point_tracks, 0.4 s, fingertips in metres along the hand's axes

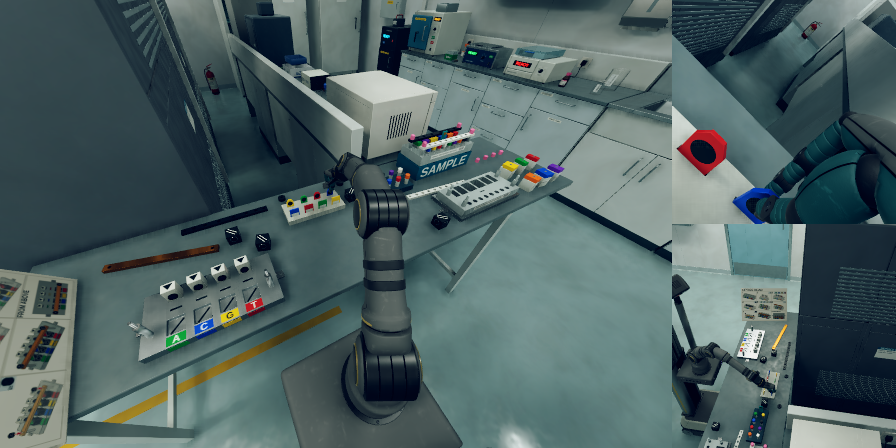R -24 -138 875, -6 60 80, -43 -74 52, 0, tips 13 31 104, 14 44 105, 5 37 61. Base. Camera 583, 0 -70 -72
0: (330.2, 162.7, 0.779)
1: (329.8, 189.4, 0.869)
2: (327.7, 186.1, 0.880)
3 thumb: (0.013, 0.031, 0.104)
4 index: (0.014, 0.044, 0.105)
5 middle: (0.005, 0.037, 0.061)
base: (0.000, 0.000, 0.000)

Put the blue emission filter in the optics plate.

0: (329.0, 151.5, 0.741)
1: (328.8, 180.6, 0.832)
2: (326.6, 177.2, 0.842)
3 thumb: (0.014, 0.038, 0.102)
4 index: (0.015, 0.037, 0.103)
5 middle: (0.005, 0.037, 0.057)
